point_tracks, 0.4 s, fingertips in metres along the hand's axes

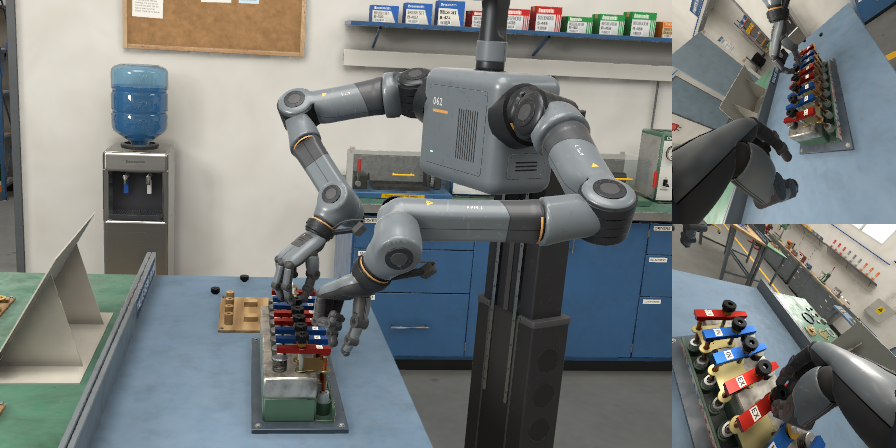R -81 153 1675, -4 97 23, -82 9 -56, 17, tips 16 30 123, 25 64 124, 6 64 124, -13 41 60. L 4 199 1345, -18 98 11, 66 21 -73, 13, tips 16 -26 123, 25 -67 125, 6 -43 74, -13 -40 67. Base. Camera 719, 5 -97 -23
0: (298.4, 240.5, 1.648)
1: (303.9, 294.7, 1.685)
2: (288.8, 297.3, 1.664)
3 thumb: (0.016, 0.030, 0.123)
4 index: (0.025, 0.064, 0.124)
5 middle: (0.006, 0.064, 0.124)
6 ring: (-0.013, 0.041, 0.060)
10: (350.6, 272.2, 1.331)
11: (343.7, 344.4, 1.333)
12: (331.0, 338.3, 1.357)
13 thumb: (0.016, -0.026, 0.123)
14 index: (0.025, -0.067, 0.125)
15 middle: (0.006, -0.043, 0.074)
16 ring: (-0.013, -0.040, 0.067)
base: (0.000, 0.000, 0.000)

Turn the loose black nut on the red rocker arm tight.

0: (298.3, 240.9, 1.646)
1: (301.1, 296.9, 1.672)
2: (290.6, 295.7, 1.675)
3 thumb: (0.019, 0.041, 0.120)
4 index: (0.025, 0.059, 0.123)
5 middle: (0.006, 0.061, 0.122)
6 ring: (-0.013, 0.041, 0.058)
10: (350.6, 272.1, 1.331)
11: (343.7, 344.4, 1.333)
12: (330.9, 338.2, 1.357)
16 ring: (-0.013, -0.040, 0.066)
